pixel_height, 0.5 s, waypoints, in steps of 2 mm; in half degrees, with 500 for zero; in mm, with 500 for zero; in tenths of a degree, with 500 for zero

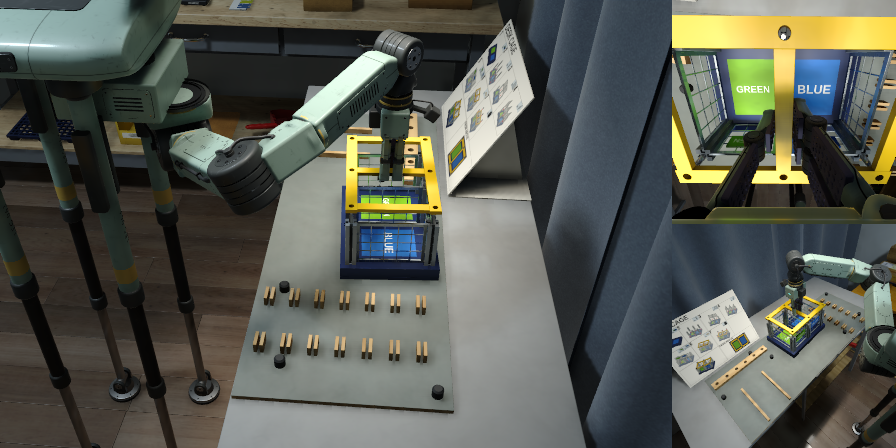R 109 765 1136, 0 100 0, -2 0 -100, 17. Base. Camera 1767, 0 62 78, 100 0 0

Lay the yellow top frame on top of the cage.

R389170498501500499493
